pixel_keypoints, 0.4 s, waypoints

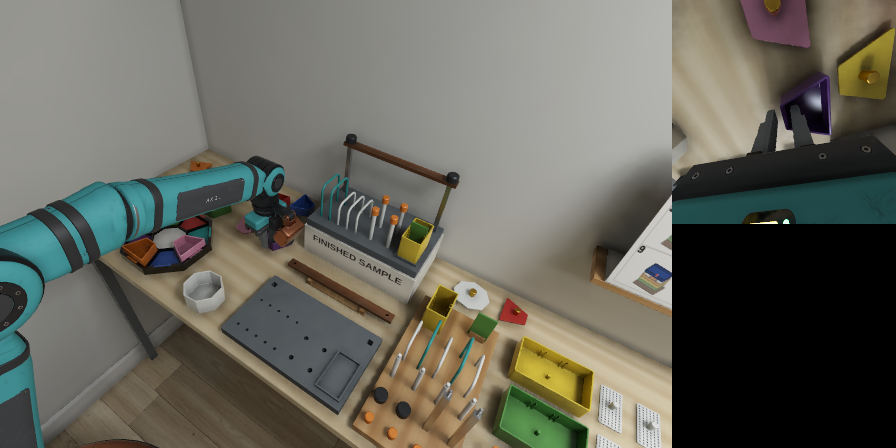R -191 49 1012, -7 73 68, 61 -51 61, 20. Base. Camera 764, 7 -73 -68

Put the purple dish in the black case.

R429476501429527507434522495
